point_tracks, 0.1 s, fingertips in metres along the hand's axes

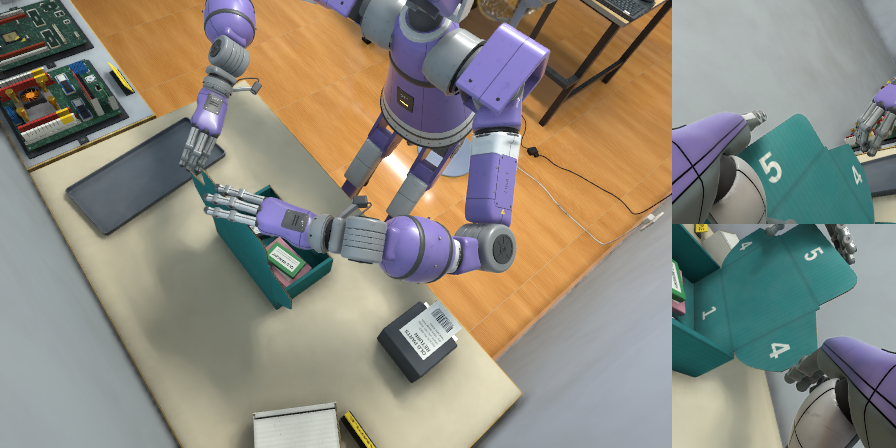R -312 -162 991, -52 67 53, 11 67 -74, 96, tips 15 -12 123, 21 106 124, 4 107 125, -13 107 121. L -148 -2 814, -62 17 77, 74 46 49, 96, tips 15 -9 124, 27 -145 95, 4 -153 102, -17 -145 98. Base. Camera 960, 10 -49 -87
0: (217.9, 109.1, 0.927)
1: (200.5, 138.3, 1.033)
2: (194.6, 166.4, 0.948)
3 thumb: (0.015, -0.012, 0.123)
4 index: (0.021, 0.106, 0.124)
5 middle: (0.004, 0.107, 0.125)
6 ring: (-0.013, 0.107, 0.121)
10: (290.5, 209.3, 0.722)
11: (280.8, 235.6, 0.843)
12: (229.2, 206.9, 0.786)
13 thumb: (0.015, -0.009, 0.124)
14 index: (0.027, -0.145, 0.095)
15 middle: (0.004, -0.153, 0.102)
16 ring: (-0.017, -0.145, 0.098)
base: (0.000, 0.000, 0.000)

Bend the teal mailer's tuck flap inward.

0: (216.0, 108.3, 0.929)
1: (197.6, 137.8, 1.033)
2: (192.3, 165.5, 0.948)
3 thumb: (0.015, -0.013, 0.124)
4 index: (0.021, 0.105, 0.125)
10: (290.5, 209.7, 0.722)
11: (280.9, 235.9, 0.843)
12: (229.3, 207.3, 0.786)
15 middle: (0.005, -0.153, 0.102)
16 ring: (-0.018, -0.145, 0.098)
